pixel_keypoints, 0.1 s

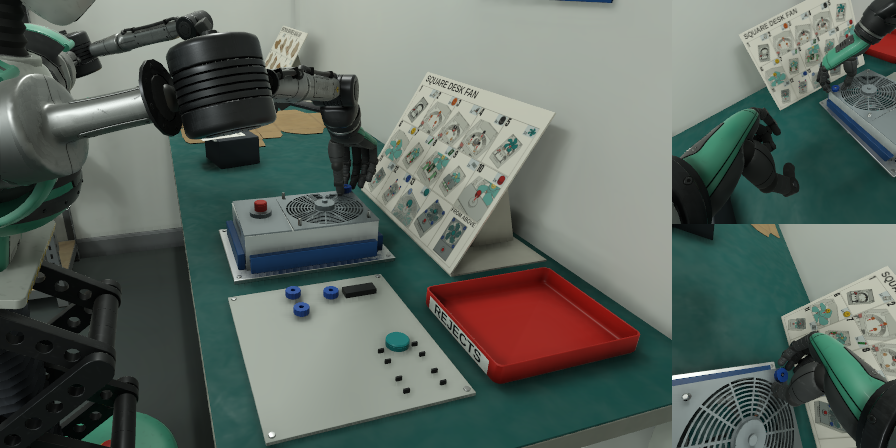R 17 -75 1005, -2 91 41, 34 -38 86, 27, tips 15 25 125, 21 68 126, 4 68 125, -12 68 122, -27 70 109. L -175 -221 1110, 5 99 13, -98 7 -21, 31, tips 16 -15 107, 16 -78 107, 6 -43 74, -10 -40 66, -22 -39 59. Base. Camera 433, 2 -91 -42

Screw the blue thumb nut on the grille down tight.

R510344498504442501511432496t500500500i501500500m500500500r500500500l500500500 L413256500406344501427343499t499500500i500500500m500500500r500500500l500500500 B500500500
